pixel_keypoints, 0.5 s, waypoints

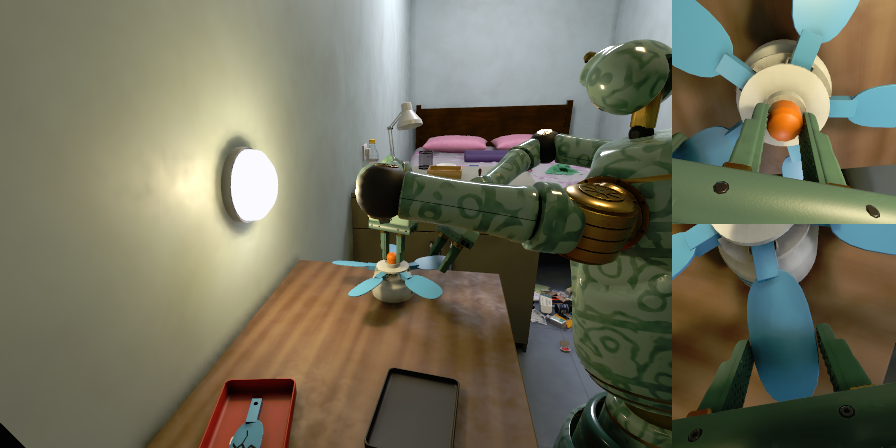R 265 101 1069, -49 86 14, -26 -30 92, 55. L 143 80 1028, 5 94 34, -82 -16 55, 28. Base. Camera 1317, -5 -94 -34

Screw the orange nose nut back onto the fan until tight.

R624498500 L555479500556542504555551496 B500500500
